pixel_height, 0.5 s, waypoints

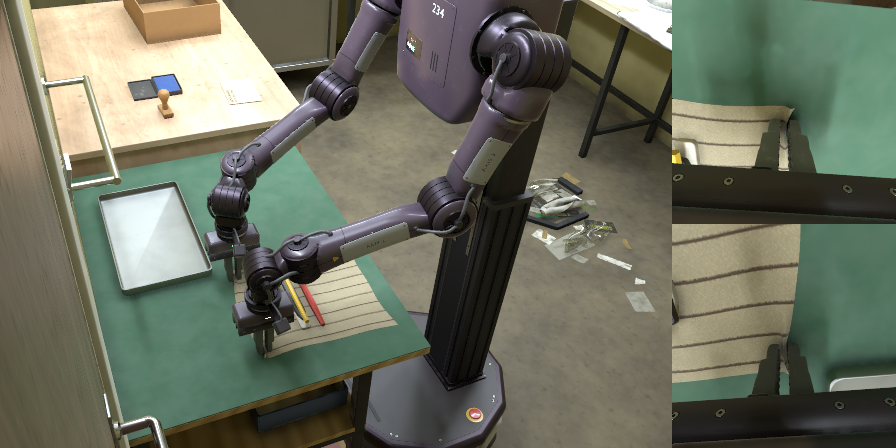R -173 1073 1120, 0 100 0, -92 0 -39, 8. L -89 1073 915, 0 100 0, -92 0 -39, 8. Base. Camera 1086, 3 63 77, 100 -5 0

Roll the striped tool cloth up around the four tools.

R236273010500500500496 L266345011500500500495 B500500500
